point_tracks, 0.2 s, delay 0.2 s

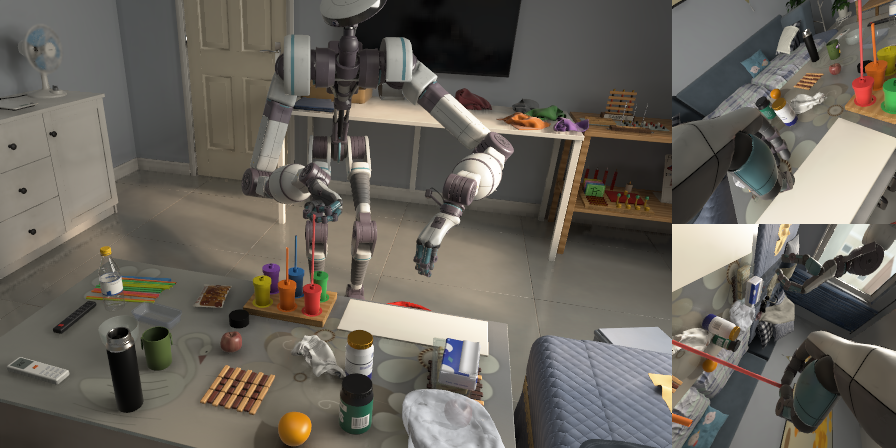R -66 -15 1542, -45 47 -76, 89 15 -43, 0, tips 24 48 134, 28 67 135, 9 55 83. L 275 129 1556, -3 91 41, 60 -31 74, 21, tips 21 -37 153, 30 -79 155, 6 -79 155. Camera 967, 3 -91 -41
0: (331.0, 200.5, 1.633)
1: (309.9, 217.5, 1.546)
2: (315.8, 218.5, 1.538)
3: (0.024, 0.048, 0.134)
4: (0.028, 0.067, 0.135)
5: (0.009, 0.055, 0.083)
10: (430.6, 229.9, 1.507)
11: (429.4, 263.4, 1.571)
12: (423.0, 268.5, 1.540)
13: (0.021, -0.037, 0.153)
14: (0.030, -0.079, 0.155)
15: (0.006, -0.079, 0.155)

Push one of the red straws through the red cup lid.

0: (330.9, 202.4, 1.636)
1: (309.8, 219.5, 1.549)
2: (315.7, 220.5, 1.541)
3: (0.024, 0.050, 0.133)
4: (0.028, 0.065, 0.134)
10: (430.6, 229.8, 1.507)
11: (429.5, 263.4, 1.571)
12: (423.0, 268.5, 1.540)
